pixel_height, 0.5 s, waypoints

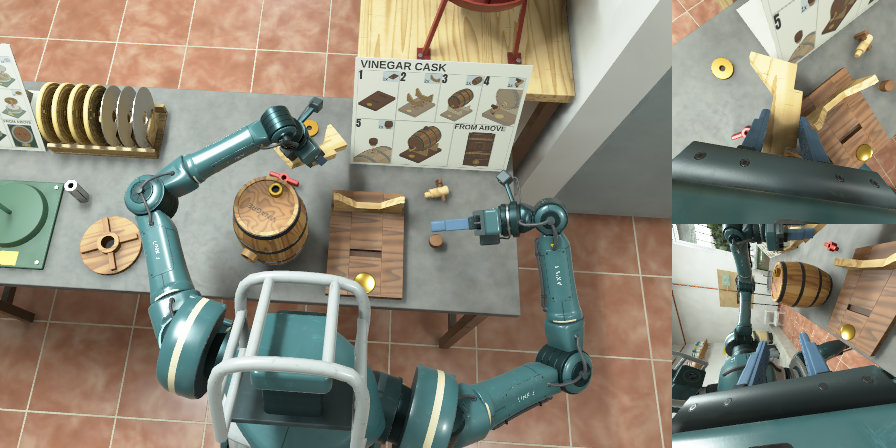R 207 1059 399, -93 35 4, 34 87 36, 43. L -49 1198 635, 33 93 17, 59 -6 -80, 39. Base. Camera 1377, 0 93 36, 100 0 0

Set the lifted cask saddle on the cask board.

R439225318 L335172215514565482490 B500500500
